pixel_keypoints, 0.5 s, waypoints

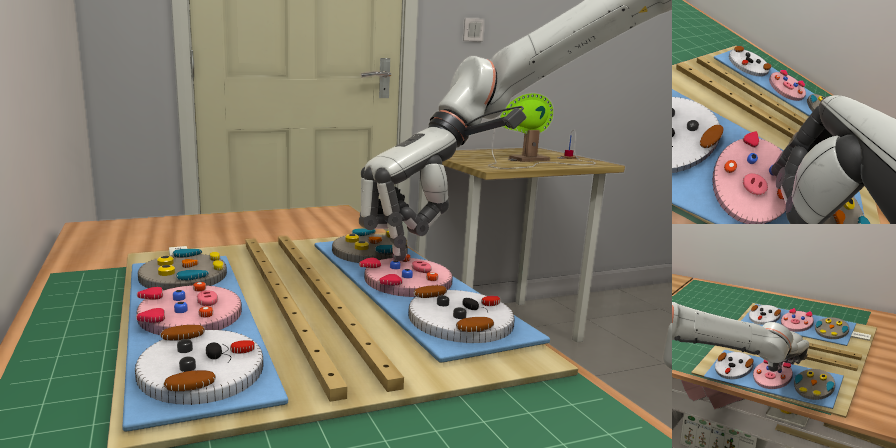R 93 39 863, -7 99 10, -94 -3 -35, 0, tips 30 62 114, 25 65 176, 9 62 105, -14 57 94, -32 55 85. Base. Camera 321, 1 -96 -26

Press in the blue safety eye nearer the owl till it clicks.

R564411495565530497553530497t500501501i499505502m500500500r500500500l500500500 B500500500
